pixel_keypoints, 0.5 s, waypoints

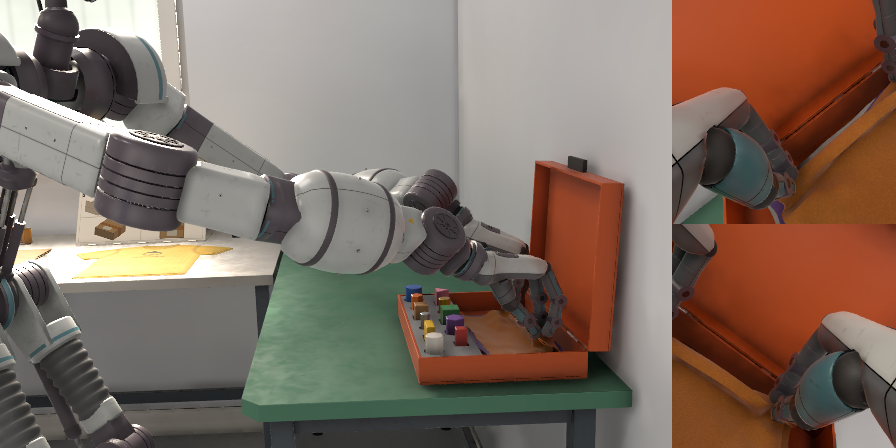R 337 168 1212, 41 88 23, 89 -44 10, 0, tips 21 50 155, 31 65 156, 5 65 155. L 334 147 1398, 19 97 15, -97 16 19, 0, tips 20 -52 153, 30 -64 155, 6 -60 153. Camera 461, -4 -98 -18

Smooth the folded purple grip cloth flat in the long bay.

R675555500t502518495i499488495m501495498 L660514499665605499675603499t502486495i499511496m500501500
